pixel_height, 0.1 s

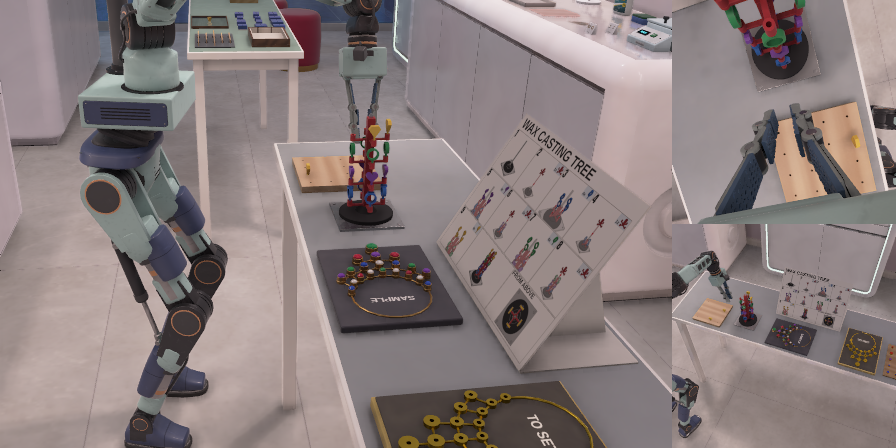R 76 517 1538, 5 96 -28, -99 0 -16, 20. Base. Camera 658, 1 43 90, 100 -3 0

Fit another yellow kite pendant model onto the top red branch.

R354144106501500500500 B500500500
